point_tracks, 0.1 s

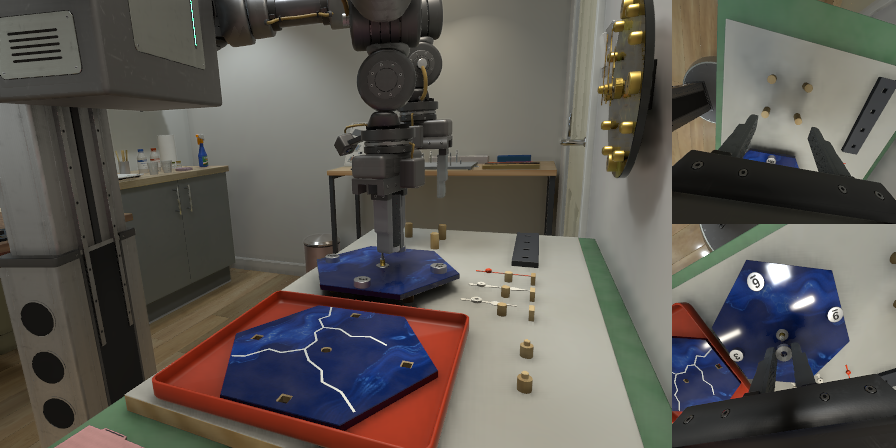R 75 24 575, 5 97 22, 59 -21 78, 21. L 148 -61 750, 6 97 22, 90 5 -43, 70. Base. Camera 234, -5 -97 -22
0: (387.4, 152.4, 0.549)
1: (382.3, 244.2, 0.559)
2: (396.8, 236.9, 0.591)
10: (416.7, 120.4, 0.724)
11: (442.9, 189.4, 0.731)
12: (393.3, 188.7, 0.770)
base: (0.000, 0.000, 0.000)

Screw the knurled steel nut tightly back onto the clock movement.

0: (385.8, 152.5, 0.550)
1: (384.6, 242.2, 0.568)
2: (391.7, 238.7, 0.584)
